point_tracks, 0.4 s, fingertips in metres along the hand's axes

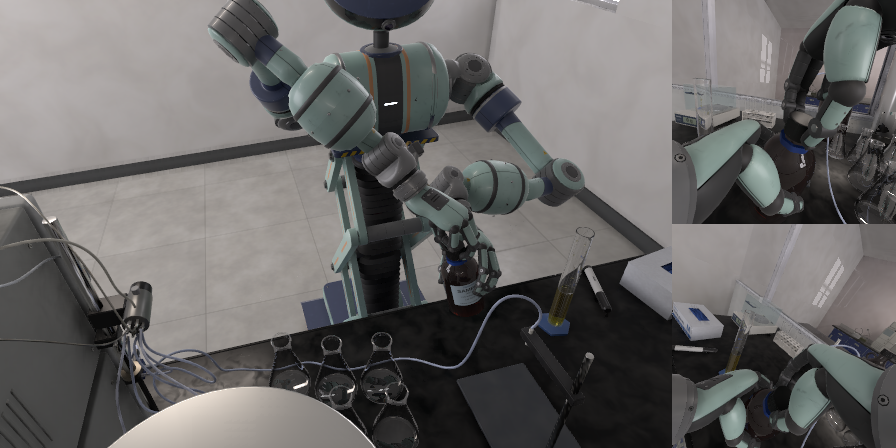R 224 45 842, 30 78 55, 68 23 -69, 28, tips 15 21 124, 23 64 125, 6 65 125, -10 43 56. L 242 114 888, -30 95 -5, -70 -18 69, 61, tips 17 -11 125, 21 -87 127, 4 -87 126, -13 -87 122. Camera 1594, -6 -80 -60
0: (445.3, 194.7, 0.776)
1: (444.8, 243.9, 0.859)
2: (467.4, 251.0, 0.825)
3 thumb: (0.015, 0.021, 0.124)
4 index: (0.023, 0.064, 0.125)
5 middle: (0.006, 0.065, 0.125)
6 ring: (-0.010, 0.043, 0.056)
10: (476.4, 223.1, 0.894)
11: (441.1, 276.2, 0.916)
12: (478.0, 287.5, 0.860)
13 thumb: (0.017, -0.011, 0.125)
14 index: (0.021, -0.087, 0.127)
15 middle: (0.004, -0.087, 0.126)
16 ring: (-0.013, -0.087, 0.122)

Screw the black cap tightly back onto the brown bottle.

0: (442.9, 195.5, 0.777)
1: (453.2, 242.9, 0.856)
2: (457.5, 253.8, 0.828)
3 thumb: (0.016, 0.037, 0.121)
4 index: (0.023, 0.057, 0.122)
5 middle: (0.007, 0.059, 0.124)
6 ring: (-0.010, 0.042, 0.056)
10: (475.7, 221.9, 0.896)
11: (444.5, 276.5, 0.910)
12: (475.0, 285.1, 0.865)
13 thumb: (0.018, -0.055, 0.112)
14 index: (0.021, -0.070, 0.126)
15 middle: (0.005, -0.065, 0.121)
16 ring: (-0.013, -0.082, 0.122)
